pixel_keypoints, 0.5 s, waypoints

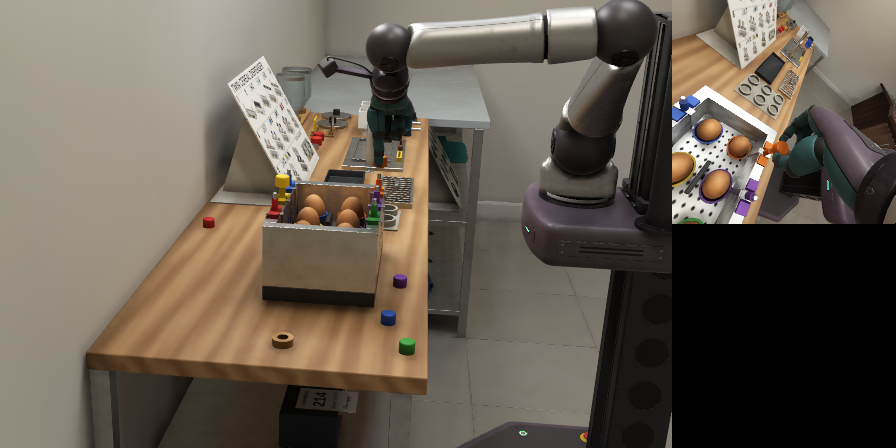R 77 -120 1552, -2 94 33, 11 -33 94, 10, tips 15 29 124, 15 63 125, 7 45 63, -10 42 56, -22 41 51. Base. Camera 593, 3 -94 -33

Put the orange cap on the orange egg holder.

R544313506541414509542410503t501511497i502491497m500500500r500500500l500500500 B500500500
